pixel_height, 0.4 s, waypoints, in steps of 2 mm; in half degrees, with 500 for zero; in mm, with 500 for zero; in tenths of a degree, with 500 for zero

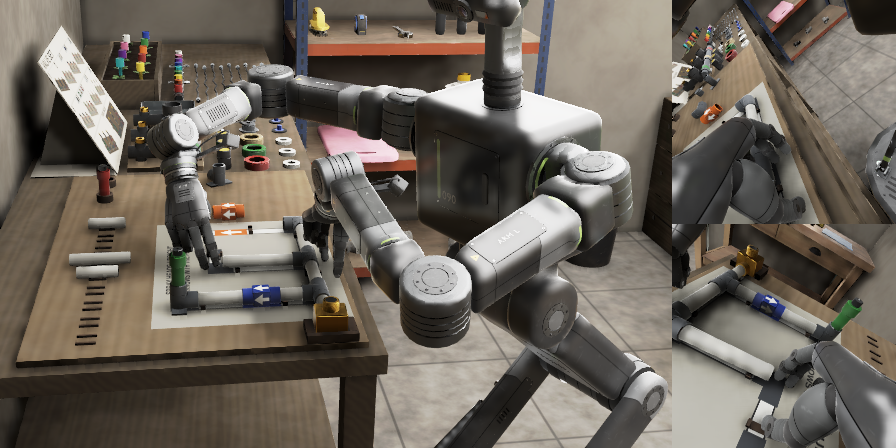R -210 679 1484, 22 98 4, 15 0 -99, 43, tips 18 18 124, 26 75 126, 6 75 125, -10 40 66, -22 39 59. L 15 674 1457, 0 100 0, 15 0 -99, 51, tips 14 -13 124, 24 -81 126, 2 -78 125, -10 -40 66, -22 -39 59. Base. Camera 1571, 1 38 92, 100 -2 0

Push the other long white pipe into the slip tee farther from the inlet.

R207249451500500500499t494501500i498500500m500500500r500500500l500500500 L334257452500500500501t499501501i500500500m503499500r500499499l500500500 B500500500
